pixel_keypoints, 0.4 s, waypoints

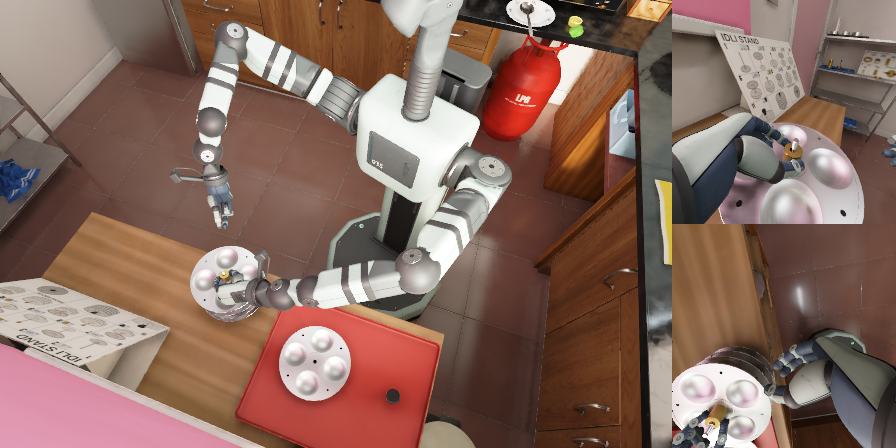R -304 1 1033, 13 99 -1, -8 2 100, 20, tips 12 23 104, 20 55 105, 5 55 106, -8 33 55. L -276 131 978, -42 -32 85, 86 -45 25, 12, tips 13 -22 105, 13 -57 105, 6 -38 53, -8 -37 47. Base. Camera 1049, 0 -49 -87

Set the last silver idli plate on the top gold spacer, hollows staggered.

R378433489384500494386500486t500500500i500500500m500500500r500500500 L408622475404580478387594474t500509500i500491500m500502506r500502505 B500500500
